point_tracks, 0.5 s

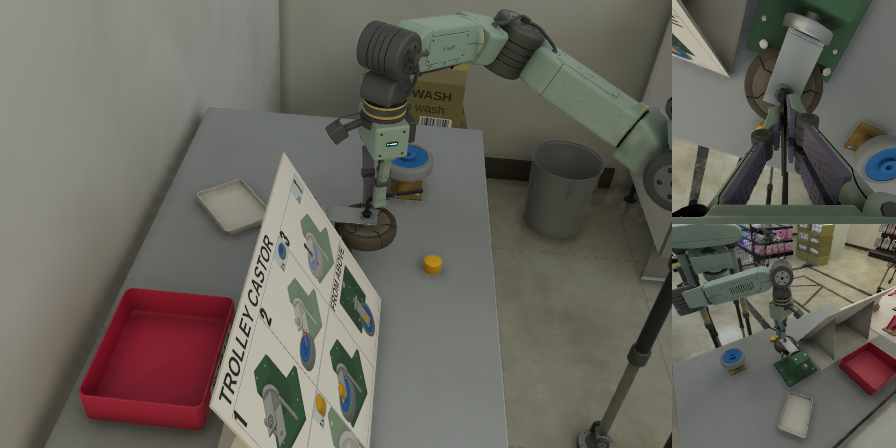R 65 -46 1160, -3 78 63, -27 -61 75, 5. Base. Camera 1653, 3 -77 -63
0: (381.8, 128.3, 1.085)
1: (379.0, 198.4, 1.151)
2: (374.1, 189.3, 1.169)
base: (0.000, 0.000, 0.000)

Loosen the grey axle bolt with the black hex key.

0: (373.0, 124.8, 1.093)
1: (374.6, 190.8, 1.168)
2: (362.1, 189.3, 1.170)
